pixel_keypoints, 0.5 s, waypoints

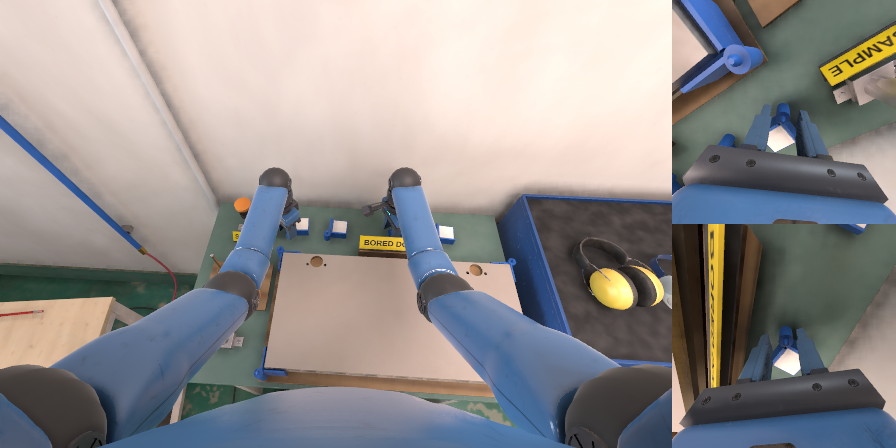R 170 20 961, 0 55 84, -40 -77 50, 36. L -150 19 963, 0 54 84, -71 -59 38, 36. Base. Head 0 57. Camera 1703, 0 -54 -84

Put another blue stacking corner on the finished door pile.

R559479516558523514549502514 L446479516447506513457519517
